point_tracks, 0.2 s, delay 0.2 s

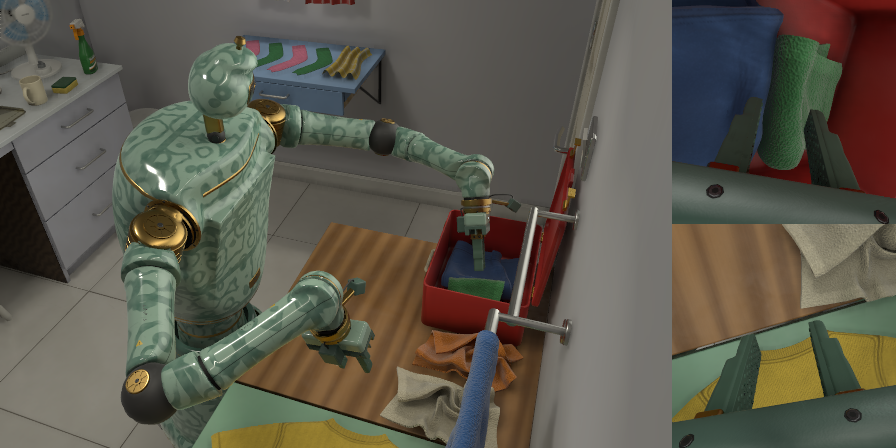R 33 253 1100, 31 64 70, 89 6 -45, 39. L 331 94 1395, 6 100 5, -31 7 -95, 35. Base. Camera 1026, -4 -79 -61
0: (332.5, 327.7, 1.016)
1: (338.8, 359.3, 1.114)
2: (368.3, 364.5, 1.087)
10: (475.9, 211.7, 1.389)
11: (477.6, 265.2, 1.369)
12: (479.7, 262.1, 1.421)
base: (0.000, 0.000, 0.000)

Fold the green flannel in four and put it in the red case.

0: (332.4, 327.8, 1.016)
1: (338.8, 359.4, 1.114)
2: (368.3, 364.6, 1.087)
10: (473.0, 225.7, 1.391)
11: (474.7, 279.3, 1.371)
12: (476.9, 275.7, 1.423)
